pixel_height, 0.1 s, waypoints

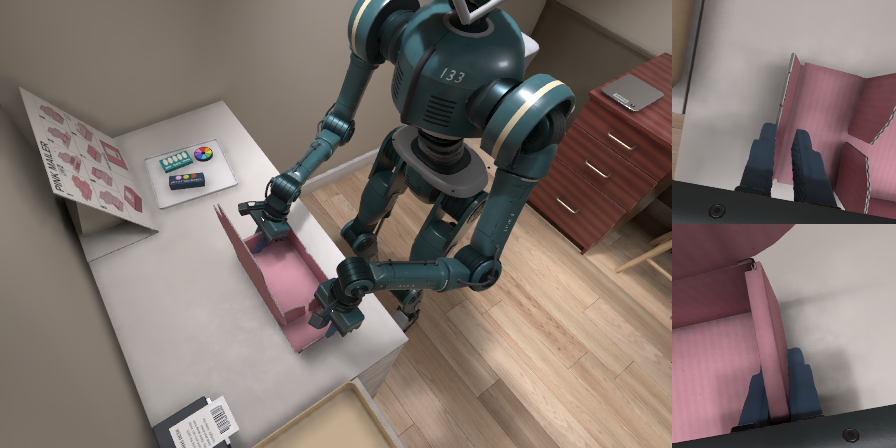R -167 955 597, -40 88 -26, -56 -1 83, 9. L 27 893 345, -22 97 -12, -57 -2 82, 15. Base. Camera 977, 4 81 58, 100 -5 0

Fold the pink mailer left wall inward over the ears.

R256247015500500502497 L324329060498501499485 B500500500
